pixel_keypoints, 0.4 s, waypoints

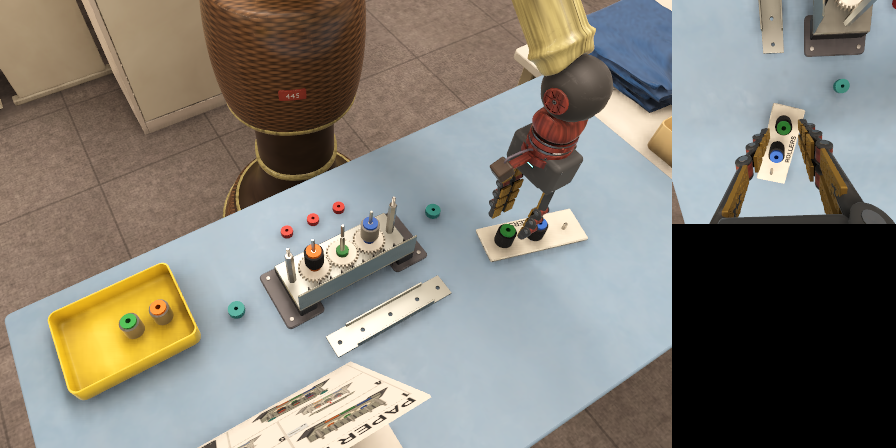R 299 -12 893, 0 57 82, -51 -71 49, 46. Base. Camera 817, 0 -57 -82

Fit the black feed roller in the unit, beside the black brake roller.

R691438530683525528658483527
